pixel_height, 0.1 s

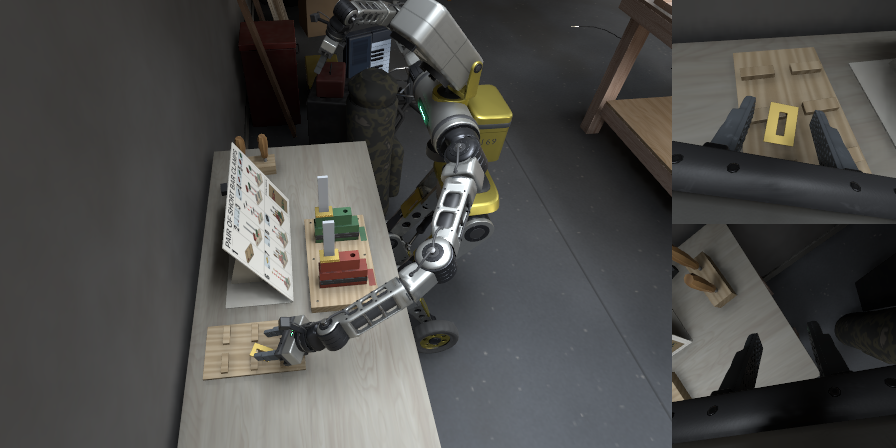R -59 770 1451, -41 91 11, 25 0 97, 49. L -186 1036 543, -83 54 15, 24 9 97, 59. Base. Camera 1102, 0 74 68, 100 1 0

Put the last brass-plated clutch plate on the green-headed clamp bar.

R319065331 L264344062499499500500 B500500500
